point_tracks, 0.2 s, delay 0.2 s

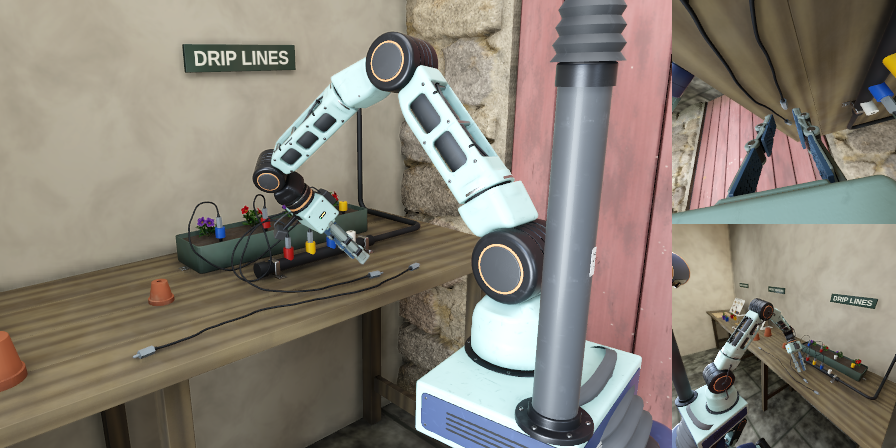R 43 63 1252, 61 60 51, -48 -22 85, 32. Base. Camera 471, -2 -96 -27
0: (320.5, 218.7, 1.190)
1: (360.0, 254.1, 1.230)
2: (348.1, 248.0, 1.274)
base: (0.000, 0.000, 0.000)

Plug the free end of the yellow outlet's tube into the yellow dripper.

0: (322.9, 222.9, 1.196)
1: (362.4, 257.9, 1.235)
2: (350.5, 251.8, 1.279)
